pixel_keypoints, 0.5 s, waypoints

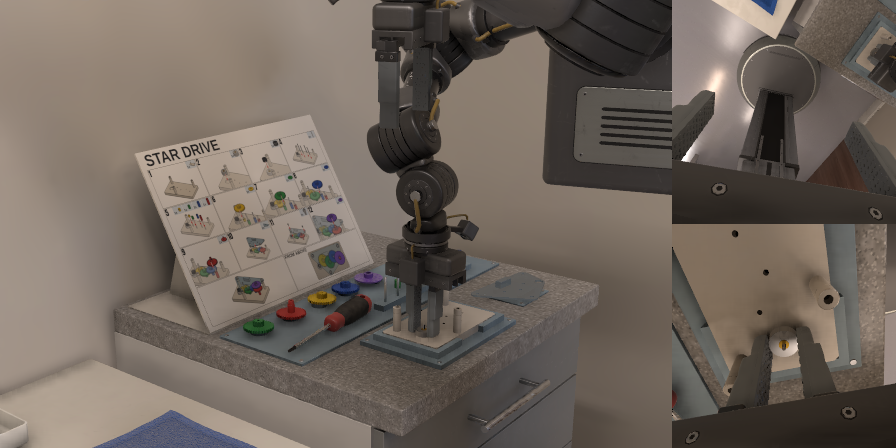R 130 150 1465, 0 96 28, 78 18 -60, 22. L 81 -133 1140, 0 96 29, 37 -27 89, 110. Camera 593, 0 -96 -29

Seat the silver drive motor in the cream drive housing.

R588534500570642503602657497 L570168500
